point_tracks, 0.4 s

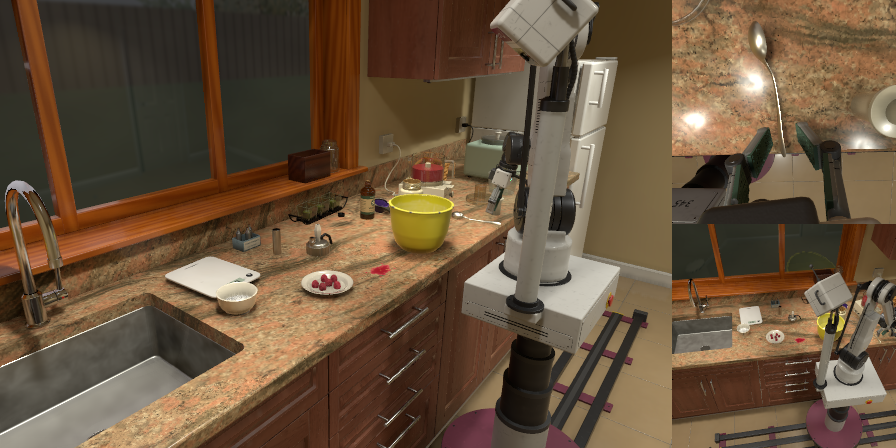R 565 -55 1781, -20 87 45, 54 -28 79, 30. Base. Camera 1520, 0 -94 -34
0: (502.1, 177.8, 1.727)
1: (488.4, 209.7, 1.762)
2: (492.4, 206.1, 1.801)
base: (0.000, 0.000, 0.000)

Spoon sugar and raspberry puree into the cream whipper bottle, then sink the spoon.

0: (494.2, 184.4, 1.741)
1: (485.3, 217.7, 1.767)
2: (491.0, 213.9, 1.807)
